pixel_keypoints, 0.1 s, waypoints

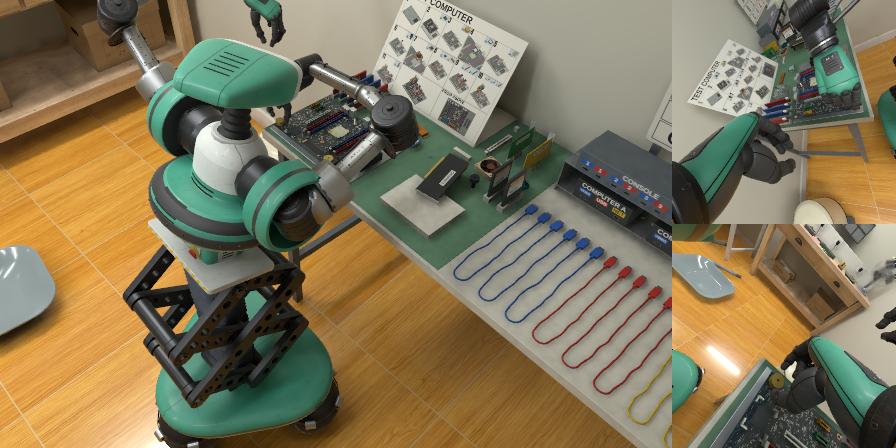R -158 -301 1715, 1 68 74, -77 -46 44, 20, tips 15 23 124, 16 72 125, 6 43 74, -10 40 65, -22 39 59. L -192 -524 1749, 1 67 74, -94 -24 24, 13, tips 15 -33 125, 24 -61 126, 7 -61 126, -10 -41 66, -21 -39 59. Base. Camera 1964, -1 -67 -74

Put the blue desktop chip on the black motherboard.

R442271488452332487439322490t500499500i500499500m500500500r500500501l500500499 L428166500425223501438226500t500500500i500500500m500501500r500500500l500500500 B500500500
